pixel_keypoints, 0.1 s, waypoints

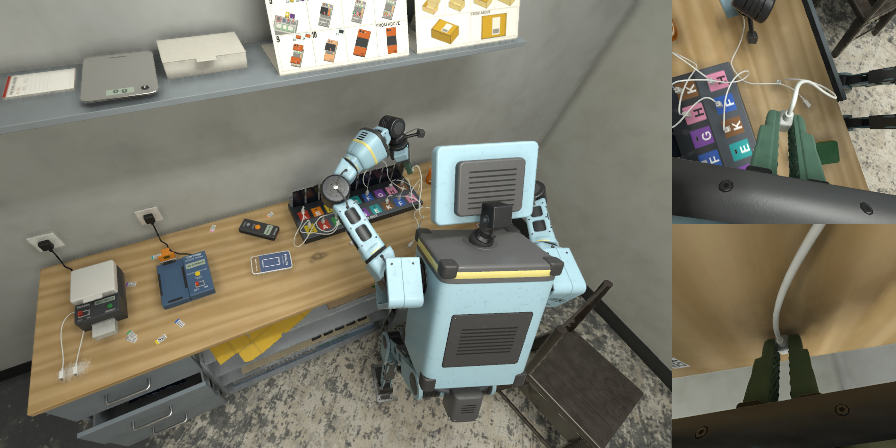R 620 -86 1667, 47 25 85, -52 -69 49, 10. L 285 -212 1298, 44 60 66, -12 77 -62, 10. Base. Camera 2036, 6 -62 -78

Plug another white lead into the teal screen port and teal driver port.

R619461501624475503622472498 L562382501571419504571414499 B500500500
